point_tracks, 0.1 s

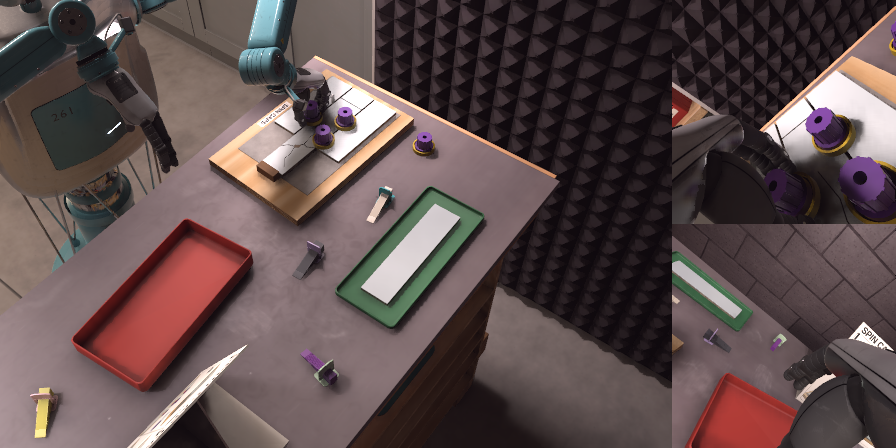R -309 -133 1236, 3 62 79, 69 56 -47, 96, tips 15 -12 123, 21 106 124, 4 106 125. L -52 -231 1555, 4 60 80, -58 66 -47, 39, tips 15 -19 124, 24 -74 125, 7 -74 125. Base. Camera 1130, -3 -62 -79
0: (130.5, 87.7, 1.141)
1: (129.0, 125.1, 1.263)
2: (168.9, 160.8, 1.209)
3: (0.015, -0.012, 0.123)
4: (0.021, 0.106, 0.124)
5: (0.004, 0.106, 0.125)
10: (305.9, 68.0, 1.459)
11: (301.4, 120.8, 1.541)
12: (318.5, 103.9, 1.568)
13: (0.015, -0.019, 0.124)
14: (0.024, -0.074, 0.125)
15: (0.007, -0.074, 0.125)
base: (0.000, 0.000, 0.000)

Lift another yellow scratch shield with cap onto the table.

0: (130.2, 87.4, 1.141)
1: (128.8, 125.0, 1.263)
2: (168.7, 160.6, 1.209)
10: (299.9, 59.4, 1.434)
11: (297.4, 111.0, 1.520)
12: (311.8, 98.9, 1.539)
13: (0.016, -0.033, 0.122)
14: (0.023, -0.067, 0.124)
15: (0.007, -0.068, 0.124)
